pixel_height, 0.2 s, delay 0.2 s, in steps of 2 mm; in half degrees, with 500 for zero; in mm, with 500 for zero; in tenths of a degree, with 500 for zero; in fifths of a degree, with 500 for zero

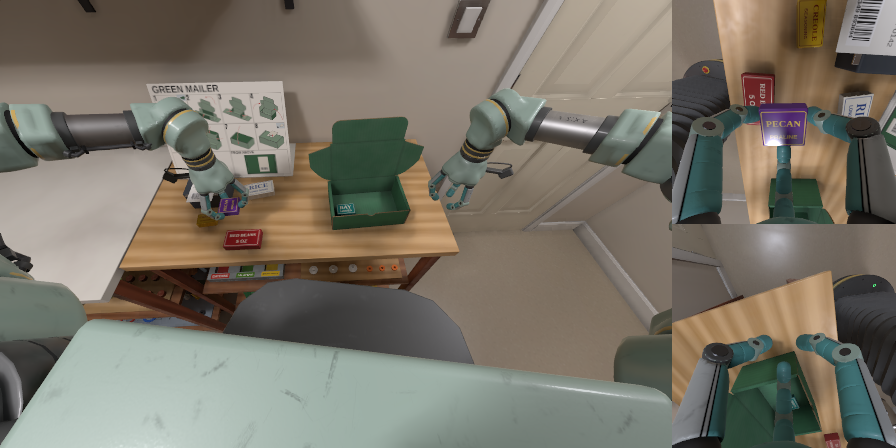R 306 482 403, 0 100 0, -70 0 -72, 33, tips 0 -24 146, 21 12 147, -21 12 146. L -293 486 382, -1 100 0, -60 0 80, 52, tips 0 35 146, 32 -18 146, -26 -15 145. Base. Head 6 56. Camera 1457, 0 84 55, 100 0 0

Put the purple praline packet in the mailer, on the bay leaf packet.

R445197488500500500499t500500501i500500500m500501500 L275196486501502499485t500488497i486514494m509506497 B500500500
